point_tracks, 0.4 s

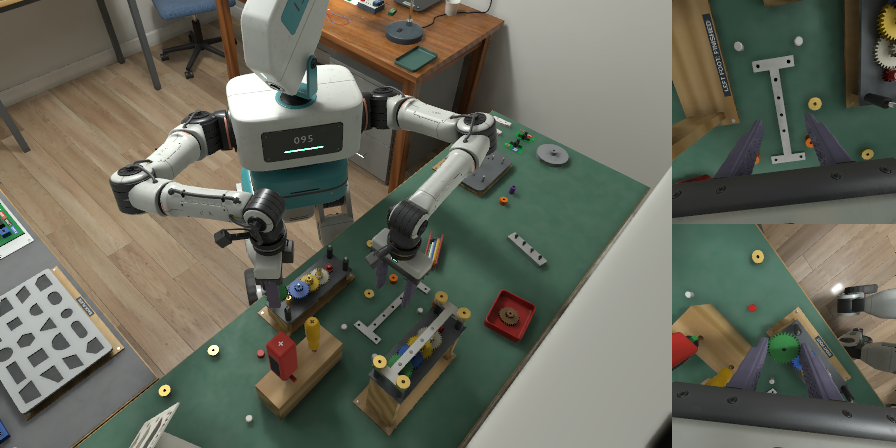R -130 145 1041, -2 65 76, 0 -76 65, 49. L 134 160 1128, -2 65 76, -72 -53 44, 64. Base. Camera 1029, 2 -65 -76
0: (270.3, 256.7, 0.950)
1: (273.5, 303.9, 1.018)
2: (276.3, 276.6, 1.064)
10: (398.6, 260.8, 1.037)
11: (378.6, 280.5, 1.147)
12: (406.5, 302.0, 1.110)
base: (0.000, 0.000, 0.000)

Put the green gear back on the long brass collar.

0: (282.6, 252.8, 0.979)
1: (293.5, 294.4, 1.055)
2: (278.7, 276.2, 1.086)
10: (400.4, 267.2, 1.054)
11: (380.6, 286.1, 1.164)
12: (408.2, 307.3, 1.127)
